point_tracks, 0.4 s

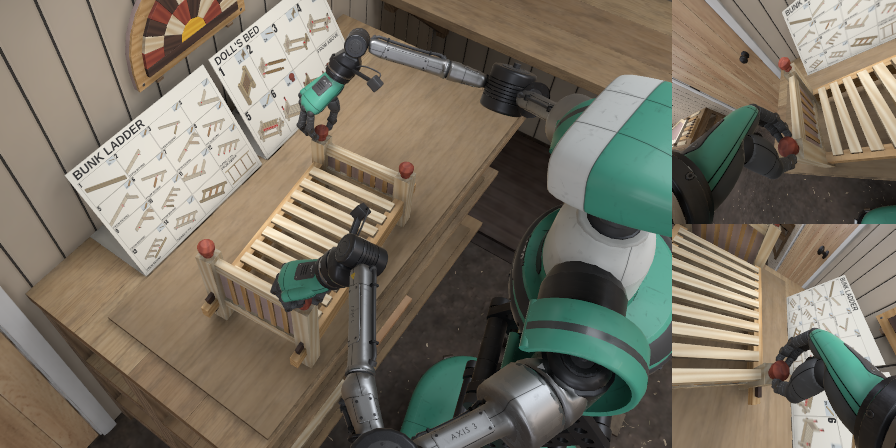R -35 -217 1510, 1 57 82, -85 43 -29, 25, tips 14 25 124, 24 65 125, 6 65 125, -10 40 61, -21 40 55. L -60 133 1184, 0 58 81, 98 16 -12, 26, tips 16 -25 124, 24 -65 125, 6 -66 125, -10 -40 62, -21 -40 56. Base. Camera 1320, 0 -58 -82
0: (318.3, 90.4, 1.411)
1: (328.1, 125.0, 1.517)
2: (311.3, 132.5, 1.504)
3: (0.014, 0.025, 0.124)
4: (0.024, 0.065, 0.125)
5: (0.006, 0.065, 0.125)
6: (-0.010, 0.040, 0.061)
7: (-0.021, 0.040, 0.055)
10: (298.8, 261.0, 1.087)
11: (314.2, 298.8, 1.182)
12: (289.6, 294.4, 1.187)
13: (0.016, -0.025, 0.124)
14: (0.024, -0.065, 0.125)
15: (0.006, -0.066, 0.125)
16: (-0.010, -0.040, 0.062)
17: (-0.021, -0.040, 0.056)
base: (0.000, 0.000, 0.000)

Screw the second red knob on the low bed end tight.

0: (317.9, 90.9, 1.414)
1: (325.7, 130.3, 1.510)
2: (313.3, 128.4, 1.514)
3: (0.018, 0.052, 0.115)
4: (0.022, 0.050, 0.120)
5: (0.005, 0.051, 0.120)
6: (-0.010, 0.041, 0.057)
7: (-0.021, 0.041, 0.052)
10: (299.5, 261.1, 1.088)
11: (306.6, 302.6, 1.179)
12: (297.4, 290.6, 1.193)
13: (0.017, -0.051, 0.115)
14: (0.022, -0.053, 0.121)
15: (0.006, -0.054, 0.120)
16: (-0.010, -0.040, 0.058)
17: (-0.021, -0.040, 0.053)
